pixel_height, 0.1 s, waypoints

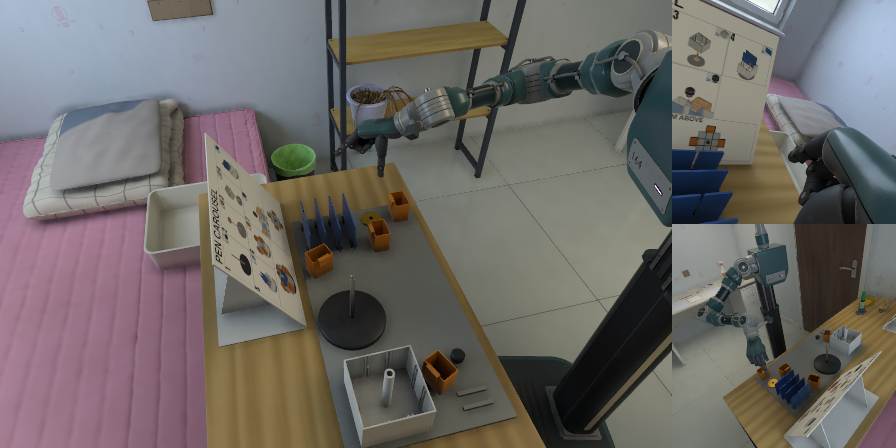R 44 691 901, -33 94 -7, -88 -28 38, 72, tips 15 -12 123, 16 106 124, 6 44 75, -10 40 66, -22 39 60. Base. Camera 884, -1 71 71, 100 2 0

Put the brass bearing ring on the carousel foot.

R368171172472518481499t500500500i501500500m500500500r500500500l501500501 B500501500
